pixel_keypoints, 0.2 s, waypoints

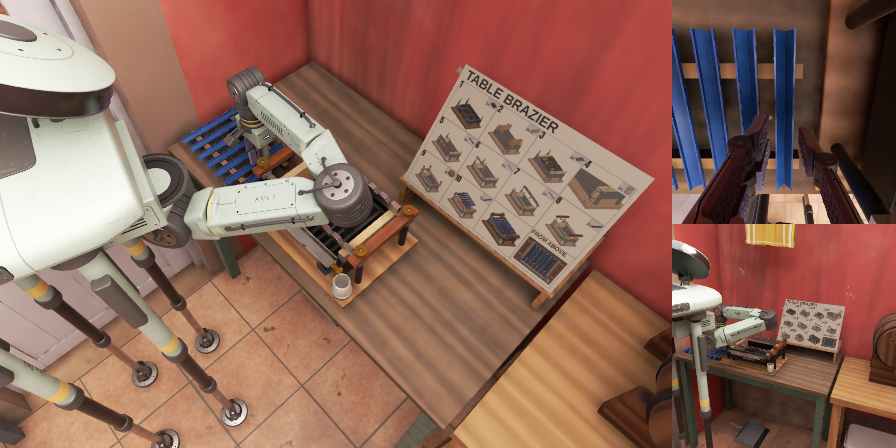R -193 -167 1230, 0 54 84, 68 62 -39, 29. Base. Camera 1022, 0 -54 -84

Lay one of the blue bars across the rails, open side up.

R419356501420397501432413501 B500500500
